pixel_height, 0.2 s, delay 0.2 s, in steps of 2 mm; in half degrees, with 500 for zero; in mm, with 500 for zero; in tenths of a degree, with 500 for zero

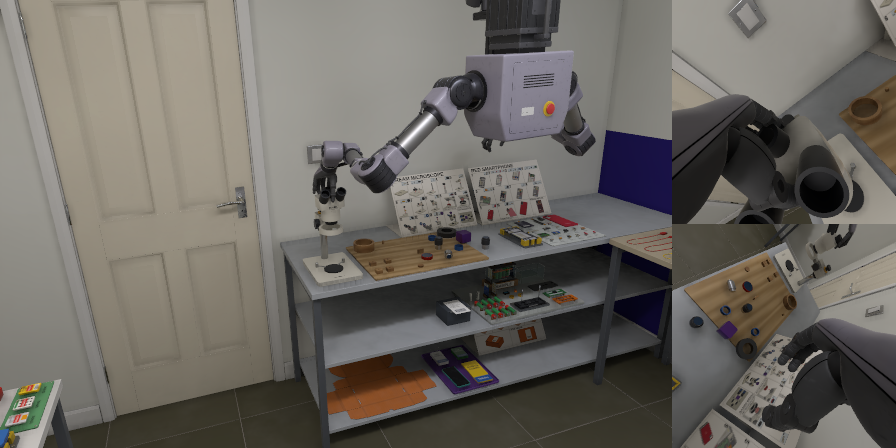R 692 428 2192, 7 91 41, -92 22 -33, 53, tips 15 13 124, 24 81 125, 5 81 125, -11 40 66, -27 38 59. L -49 527 1852, 0 100 0, 30 0 -95, 73, tips 14 -7 125, 25 -96 127, 5 -94 126, -15 -94 122, -37 -90 109. Base. Camera 1639, -2 33 94, 100 5 0

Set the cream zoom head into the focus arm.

R494145606500500500501t500500500i500500500m500501500r500500500l500500500 L329201545500500500485t504456490i501513502m500518498r500508501l499498500 B500500500
